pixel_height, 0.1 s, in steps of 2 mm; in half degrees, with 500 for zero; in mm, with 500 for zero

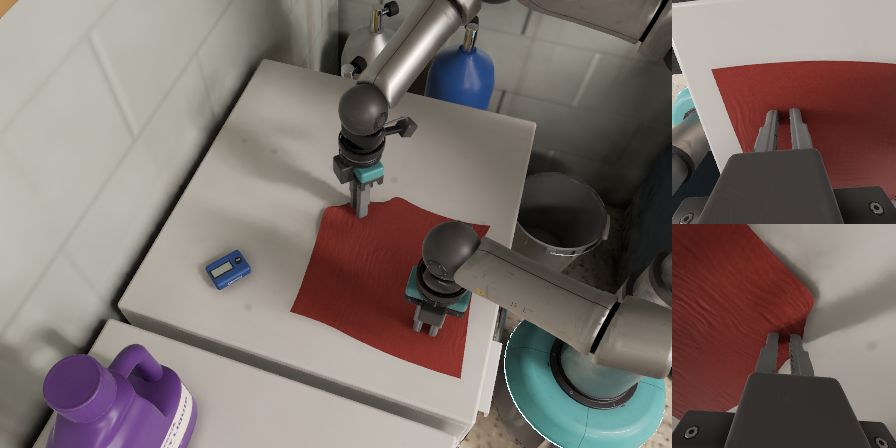R 34 820 565, 0 100 -2, -42 1 91, 13. L 131 820 345, -1 100 1, -94 -1 33, 13. Camera 1684, -1 84 54, 100 1 0

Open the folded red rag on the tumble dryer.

R352194431501500500501 L425326431500500500501
